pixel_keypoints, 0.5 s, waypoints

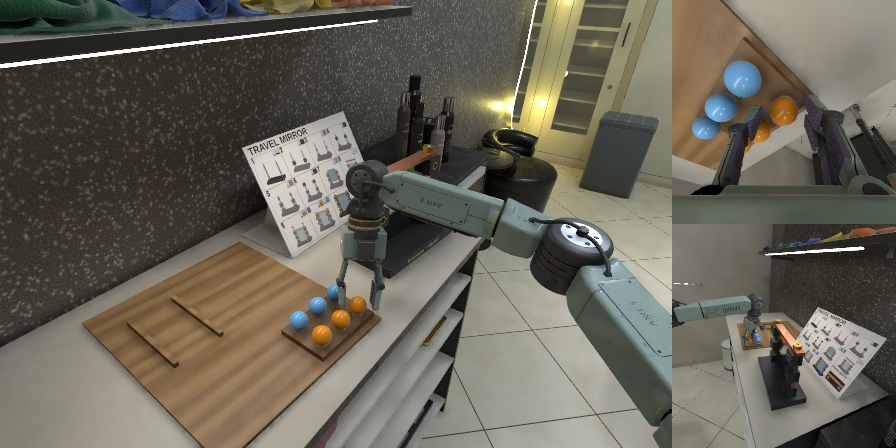R 46 151 874, -6 96 27, 99 3 10, 54. Base. Camera 625, 1 -87 -50

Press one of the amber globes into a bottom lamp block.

R525531503511614504532615501 B500501500
